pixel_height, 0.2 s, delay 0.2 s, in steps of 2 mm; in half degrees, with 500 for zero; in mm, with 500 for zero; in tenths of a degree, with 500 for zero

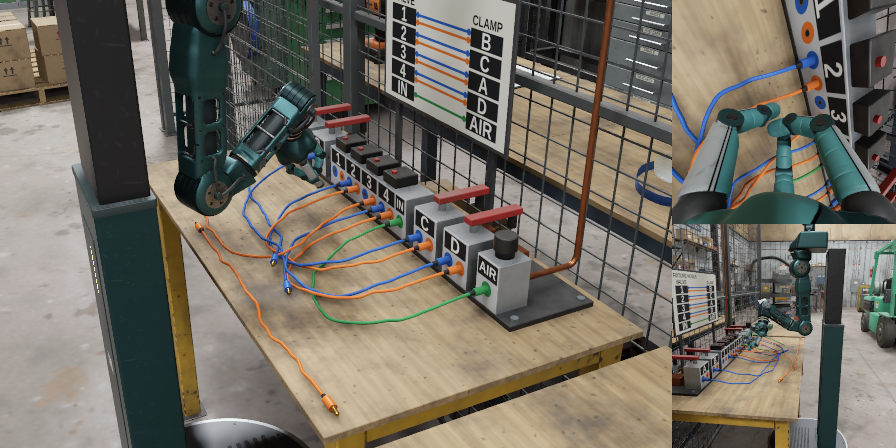R -52 687 1647, 42 84 35, 88 -28 -39, 10, tips 0 -14 152, -10 -6 133, -13 7 152. Base. Camera 1605, -1 44 90, 100 2 0

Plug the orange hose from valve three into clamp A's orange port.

R282175456500464501501i501501501m499500500 B500500500
